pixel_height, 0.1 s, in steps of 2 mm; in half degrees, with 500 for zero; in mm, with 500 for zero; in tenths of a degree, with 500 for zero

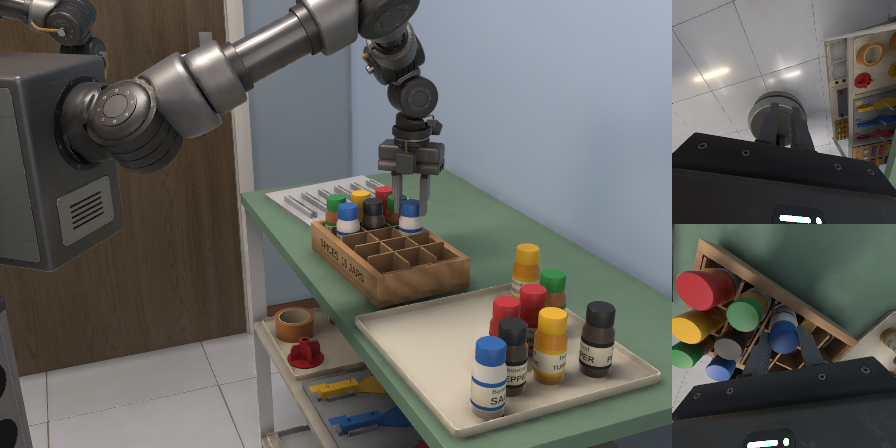R 127 483 1312, 0 100 0, 93 0 -36, 36. L -526 443 1590, 0 100 0, 99 0 -16, 16. Base. Camera 1375, -1 36 93, 100 2 0

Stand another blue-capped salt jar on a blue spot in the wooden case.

R410210442500500500495 L096151466 B500500500
